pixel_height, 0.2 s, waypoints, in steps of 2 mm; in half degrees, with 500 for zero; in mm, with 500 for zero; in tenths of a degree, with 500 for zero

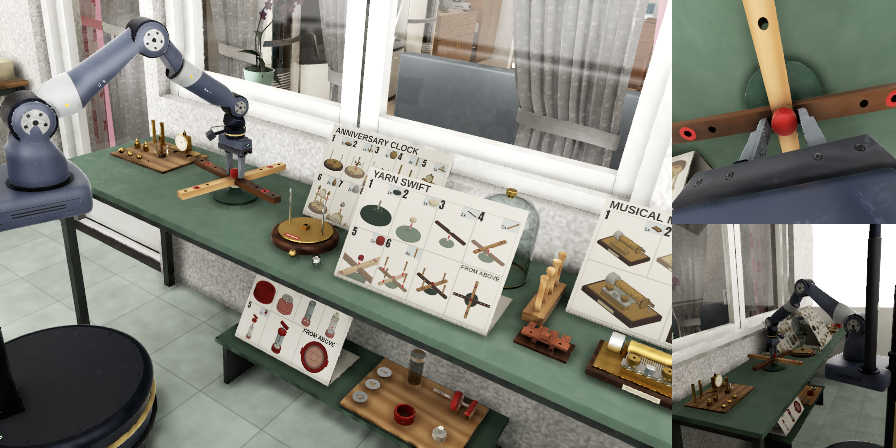R -286 710 1783, 0 100 0, -79 0 61, 43. Base. Camera 1529, 3 44 90, 100 -6 0

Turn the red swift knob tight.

R235171410500500500505 B500500500
